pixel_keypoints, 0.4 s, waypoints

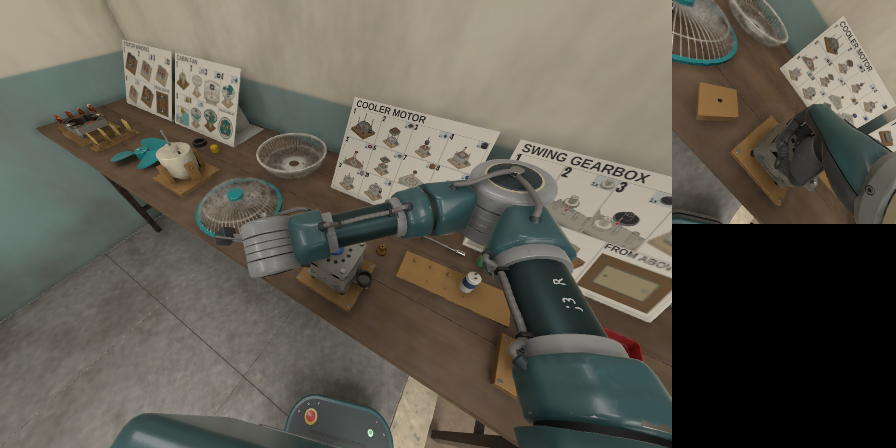R -54 71 530, 11 63 77, 25 -77 59, 0, tips 17 37 105, 19 56 109, 7 45 63, -10 43 56, -22 42 51. Base. Camera 564, 0 -65 -76

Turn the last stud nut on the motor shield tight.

R463495499473550502478541497t503511495i503486490m500499501r500500500l501499501 B500500500
